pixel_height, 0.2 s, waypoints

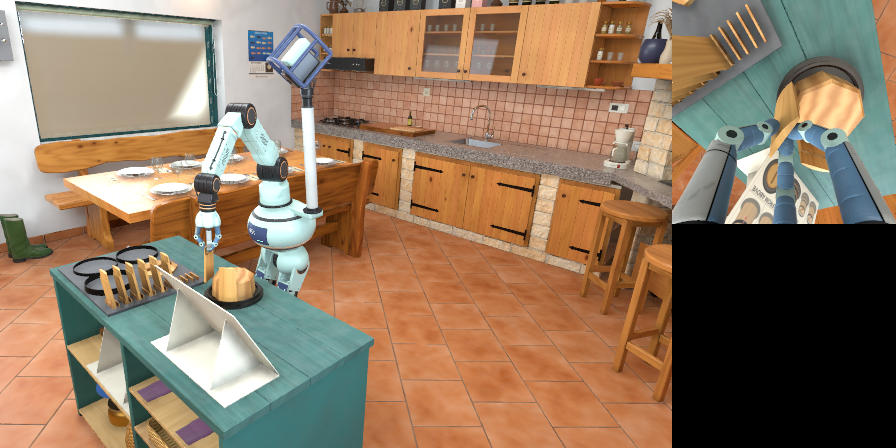R -462 702 1649, -3 100 -4, 98 2 -22, 5, tips 0 -14 147, 6 6 144, -6 6 144. Base. Camera 897, 1 34 94, 100 -3 0

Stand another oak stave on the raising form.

R209248195504481499495t500516491i490490493m510490492 B500500500
